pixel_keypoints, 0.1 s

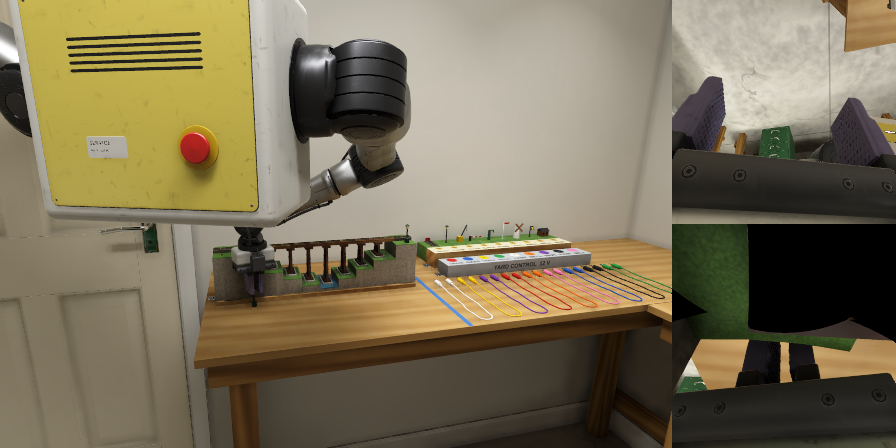R -203 158 998, 0 97 24, 88 -11 46, 11. L -555 -365 844, 0 97 24, 99 4 -16, 94. Base. Camera 444, 0 -97 -24

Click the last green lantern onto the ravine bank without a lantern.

R416521498414591500422589495 B500500500
